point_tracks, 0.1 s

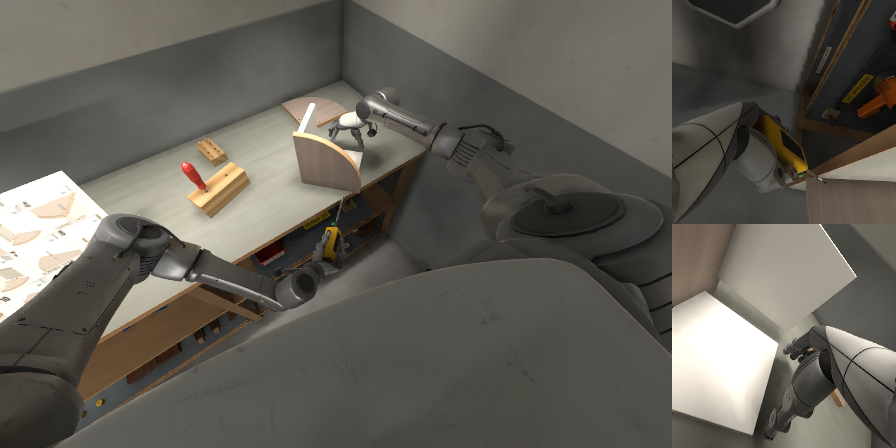R 42 -320 908, 1 36 93, -94 -32 14, 104, tips 9 -10 133, 25 112 135, 6 112 136, -11 113 132. L -13 47 746, 22 -83 50, -45 -55 -70, 35, tips 14 -25 134, 29 -75 136, 9 -78 135, -11 -68 131. Base. Head -24 61. Camera 686, 0 -48 -87
0: (346.7, 117.9, 0.796)
1: (360.6, 146.1, 0.900)
2: (330.9, 137.6, 0.916)
3: (0.009, -0.010, 0.133)
4: (0.025, 0.112, 0.135)
5: (0.006, 0.112, 0.136)
6: (-0.011, 0.113, 0.132)
10: (321.4, 272.7, 0.685)
11: (326.8, 233.3, 0.726)
12: (334.7, 241.8, 0.765)
13: (0.014, -0.025, 0.134)
14: (0.029, -0.075, 0.136)
15: (0.009, -0.078, 0.135)
16: (-0.011, -0.068, 0.131)
base: (0.000, 0.000, 0.000)
head: (-0.421, 1.060)

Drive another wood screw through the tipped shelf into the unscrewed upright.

0: (346.6, 117.9, 0.796)
1: (360.6, 146.1, 0.899)
2: (330.9, 137.5, 0.916)
3: (0.008, -0.010, 0.133)
5: (0.006, 0.112, 0.135)
10: (322.4, 268.7, 0.689)
11: (328.7, 231.0, 0.736)
12: (334.5, 237.4, 0.764)
13: (0.029, -0.074, 0.110)
14: (0.021, -0.041, 0.122)
15: (0.007, -0.059, 0.127)
16: (-0.011, -0.065, 0.130)
head: (-0.419, 1.059)
